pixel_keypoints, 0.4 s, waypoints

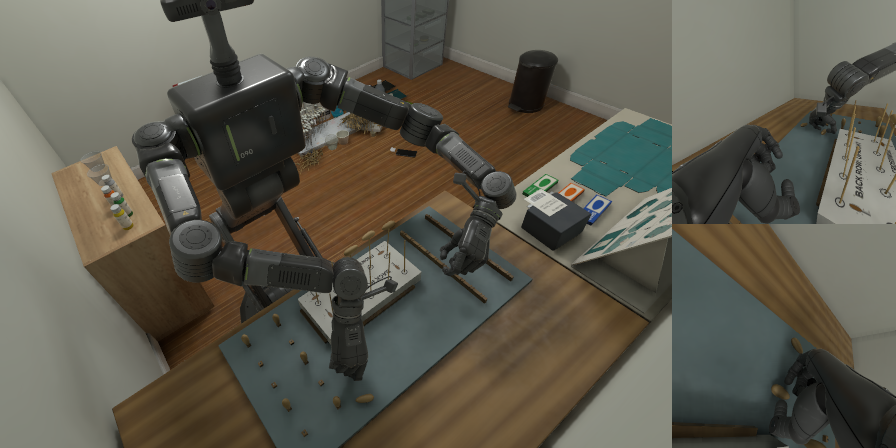R 20 309 888, -26 61 75, 29 79 -54, 13, tips 17 27 106, 17 67 107, 6 44 74, -10 40 66, -21 39 59. L 248 100 922, -56 67 50, 11 -53 84, 19, tips 17 -23 106, 17 -71 108, 6 -44 74, -10 -41 66, -21 -39 59. Base. Camera 878, -10 -68 -72

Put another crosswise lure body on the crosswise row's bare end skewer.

R524674506507695503510712507t500503499i501496499m500500500r500500500l500500499 L641512500603553503605570497t500500500i501500500m500500500r500500500l501500500 B500500500
